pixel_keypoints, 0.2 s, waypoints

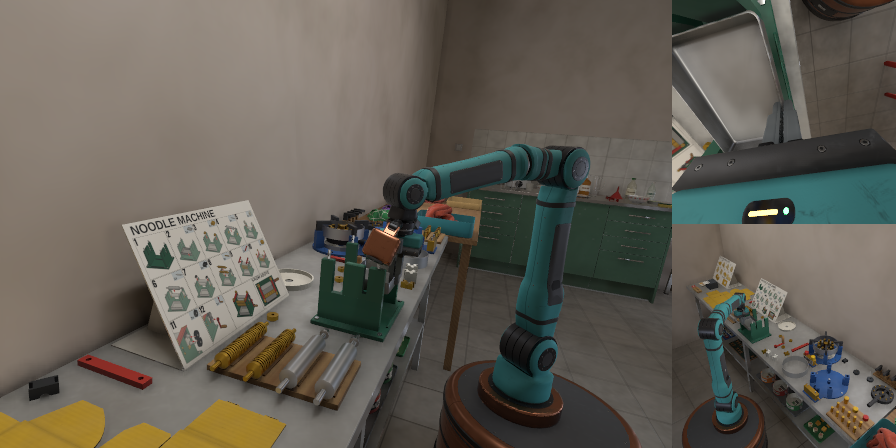R 148 139 977, -8 97 21, 93 15 -35, 2. Base. Camera 455, 8 -97 -21

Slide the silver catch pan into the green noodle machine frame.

R560541512552607510557608513 B500500500
